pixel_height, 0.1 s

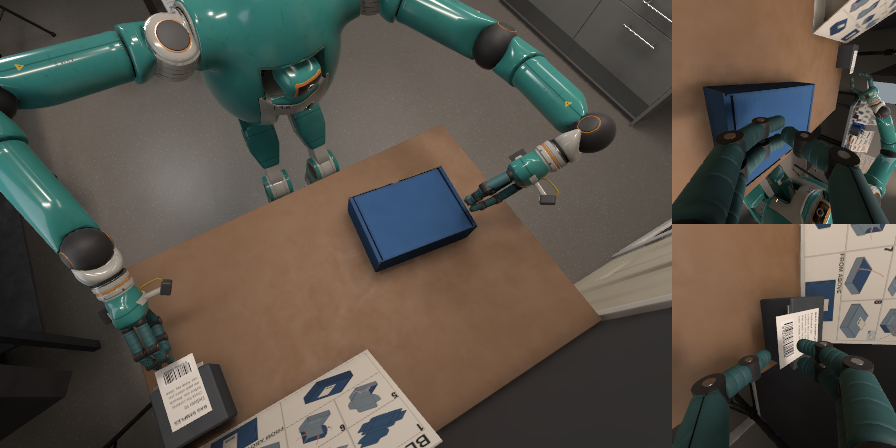R -320 705 38, 36 67 -65, 32 -74 -59, 28, tips 0 -23 145, 12 22 147, -12 22 147. L 305 653 340, -71 65 -27, -60 -76 -23, 0, tips 0 6 142, 12 -7 147, -12 -6 147. Base. Camera 808, 1 92 40, 100 -1 0

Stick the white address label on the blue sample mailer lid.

R171362085500500500491t500505500i500496500m500496500 L473201155t500477486i500519489m500519489 B500500500
